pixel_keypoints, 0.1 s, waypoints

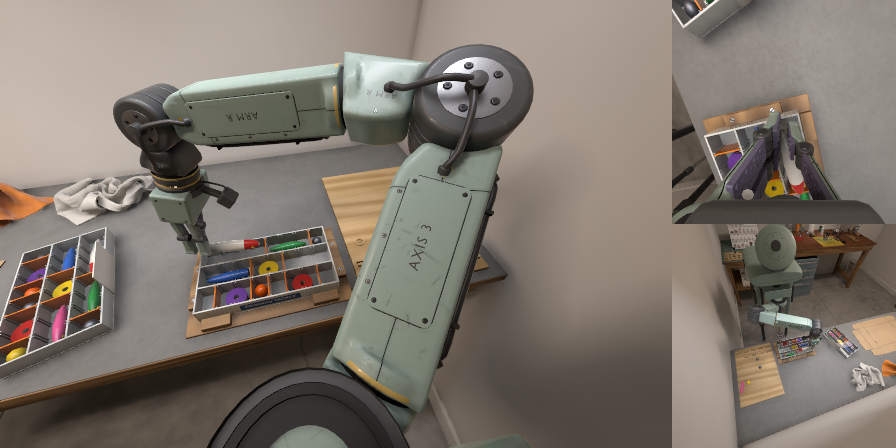R -266 39 496, -15 72 68, 1 -69 72, 8. Base. Head -14 46. Camera 1262, 0 -69 -72

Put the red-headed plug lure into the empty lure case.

R347456499362533506366522494 B500500500 E504498
